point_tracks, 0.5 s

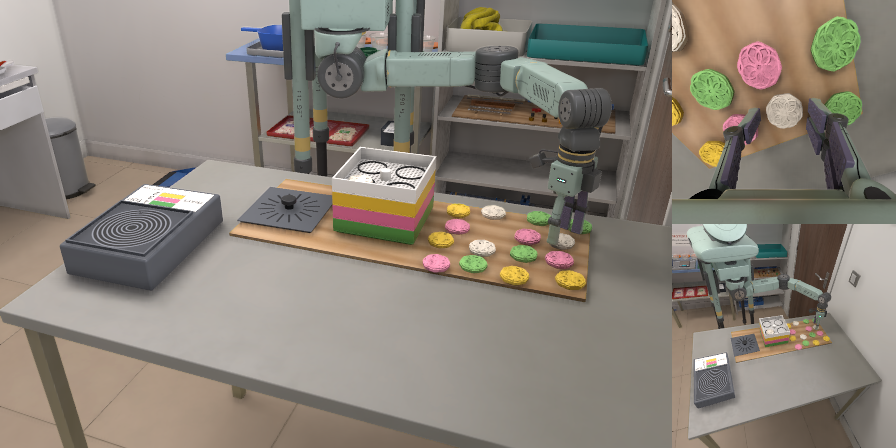R 442 10 1222, 2 87 49, 71 -36 60, 60. Base. Camera 656, -2 -87 -49
0: (571.7, 172.4, 1.163)
1: (551.5, 236.0, 1.198)
2: (571.6, 221.0, 1.247)
base: (0.000, 0.000, 0.000)

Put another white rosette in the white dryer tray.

0: (571.0, 176.9, 1.168)
1: (550.8, 240.2, 1.203)
2: (570.8, 225.1, 1.251)
